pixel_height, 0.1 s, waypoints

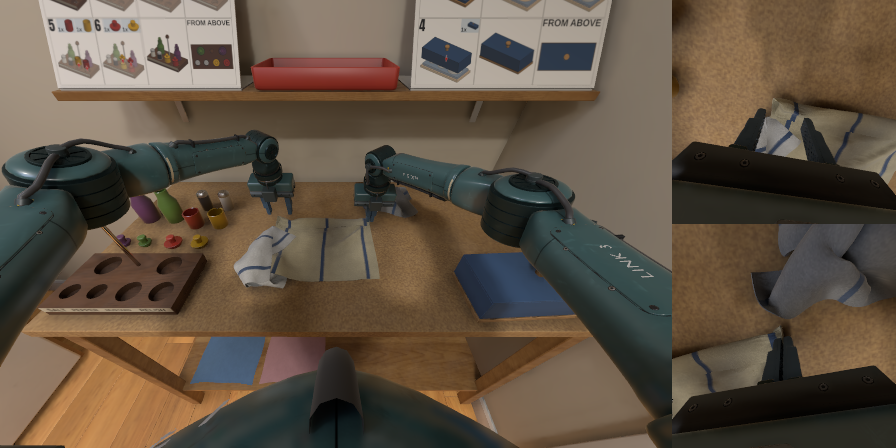R 106 446 538, -1 98 18, 100 1 -1, 2. L -167 407 526, 0 98 17, 100 0 0, 50. Base. Head 0 41. Camera 511, 0 66 75, 100 0 0

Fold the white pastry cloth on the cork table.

R369216066500500500501 L269214105499500500500 B500500500 E498500
